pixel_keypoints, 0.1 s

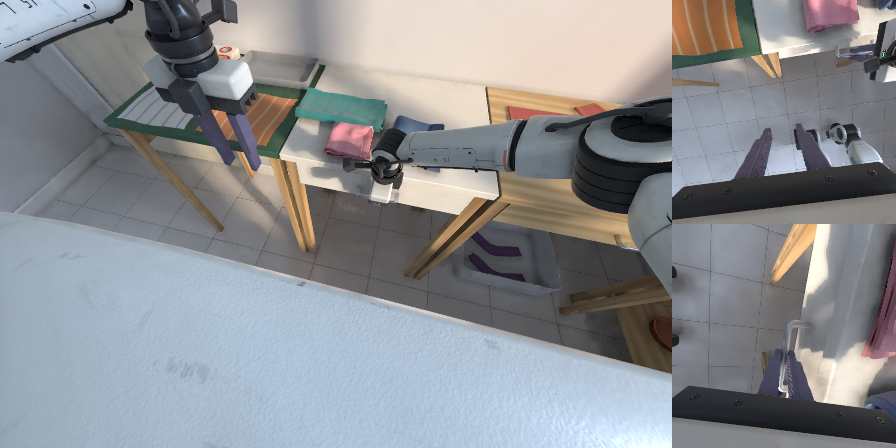R 125 -76 686, 7 27 96, 23 -94 24, 12. L -182 -124 431, 0 50 87, 97 22 -13, 45. Base. Head 14 60. Camera 1274, 0 -50 -87

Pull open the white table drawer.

R544438495539469498539459494 L375311500421407500390398500 B500500500 E499499
